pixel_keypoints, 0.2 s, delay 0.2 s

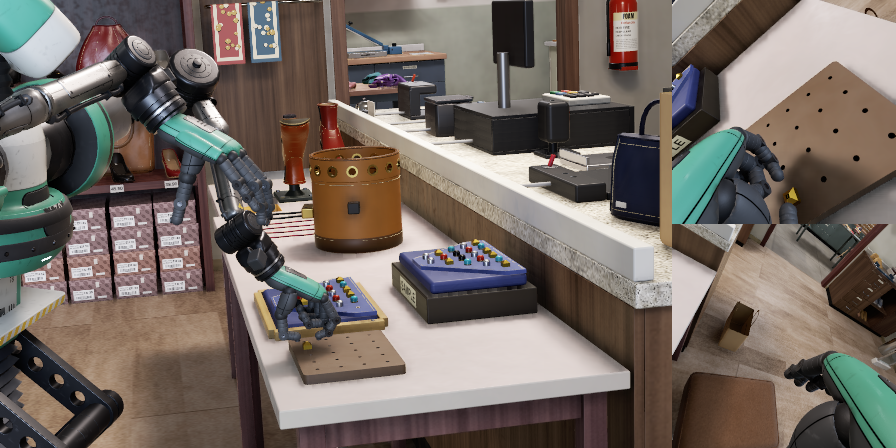R -148 -12 1434, 6 98 20, 99 -2 -16, 96, tips 15 -12 123, 21 106 124, 4 106 125, -13 107 122, -28 104 102. L -47 199 1886, 4 98 19, -98 8 -16, 12, tips 17 -28 107, 17 -66 108, 7 -44 74, -10 -40 66, -22 -39 59. Camera 590, -6 -98 -20

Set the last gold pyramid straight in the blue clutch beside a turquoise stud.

R378346500 L468583501464686502480685501t500500500i500500500m500500500r500501500l500500500
